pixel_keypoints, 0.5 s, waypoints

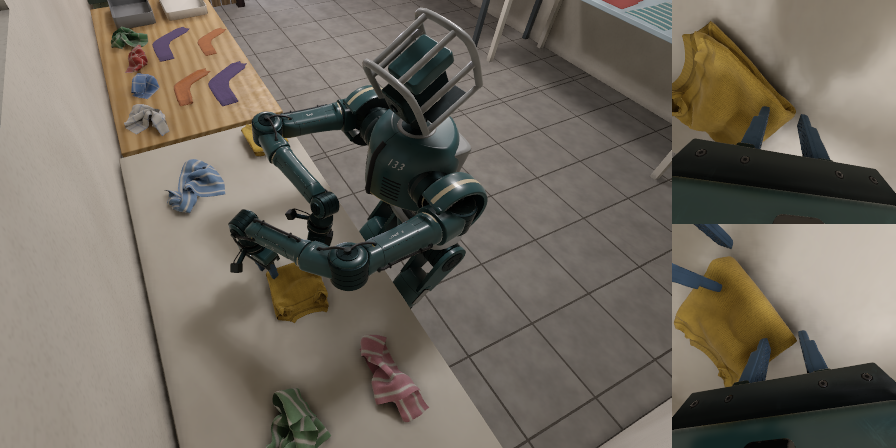R -77 99 1190, -23 71 66, 9 -67 74, 40. L -196 134 1158, 16 63 76, -77 -40 50, 40. Base. Camera 1879, 1 -64 -77

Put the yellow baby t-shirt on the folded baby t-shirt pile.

R480514514 L421538517 B500500500
